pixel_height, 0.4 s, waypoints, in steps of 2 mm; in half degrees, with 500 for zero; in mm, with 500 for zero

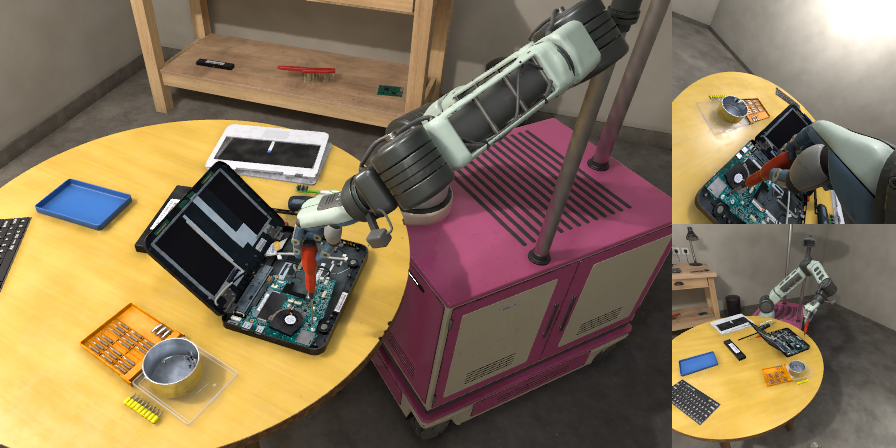R -28 573 592, -10 99 7, -96 -12 26, 6, tips 14 33 104, 16 62 108, 5 41 54, -8 32 49, -18 32 45. Camera 1523, 0 66 75, 100 0 0

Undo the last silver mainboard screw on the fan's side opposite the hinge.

R314254473500500500494t501512496i500487498m500500500r500500500l500500500
